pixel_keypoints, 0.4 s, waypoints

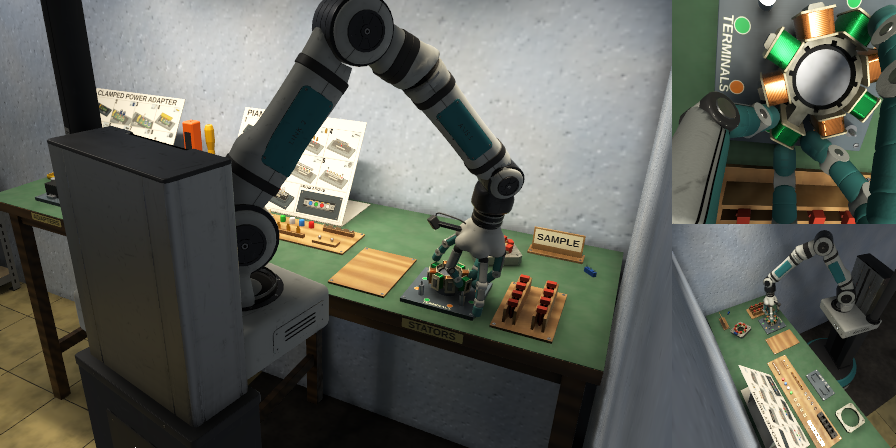R 278 119 1195, -11 83 55, 95 -8 31, 22, tips 0 -19 146, 89 -29 145, 12 17 146, -9 14 146, -90 -29 145. Base. Camera 644, 0 -92 -40

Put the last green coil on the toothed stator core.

R651514491626586490647583492t500498500i504498498m500500500r499501500l496499498 B500500500
